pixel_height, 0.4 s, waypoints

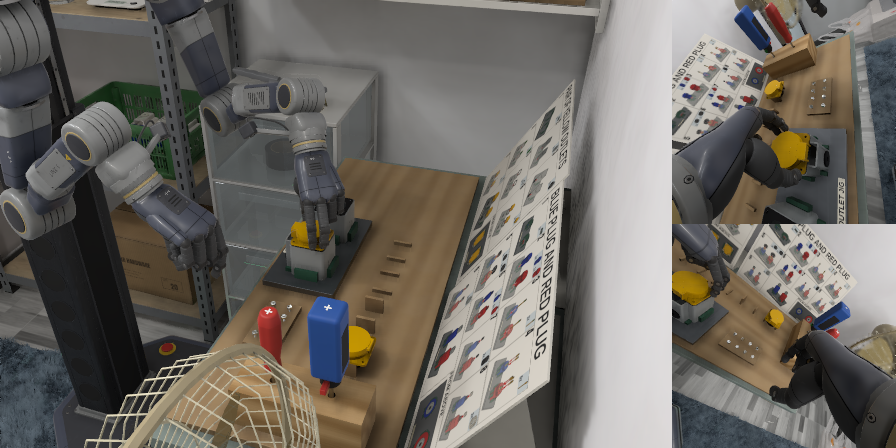R -212 569 747, 0 100 0, 95 0 -32, 26, tips 15 18 124, 15 75 125, 6 43 74, -10 41 66, -21 39 60. L -51 633 934, 0 100 -1, -27 1 96, 65, tips 15 -7 124, 24 -86 126, 6 -88 126, -9 -40 66, -21 -39 59. Base. Camera 743, -1 55 83, 100 1 0

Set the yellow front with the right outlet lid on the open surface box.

R198265174500500500501t500500500i500500500m500500500r500500500l500500500 L311206147501492500499t500500500i500500500m500501500r500500499l499500500 B500500500
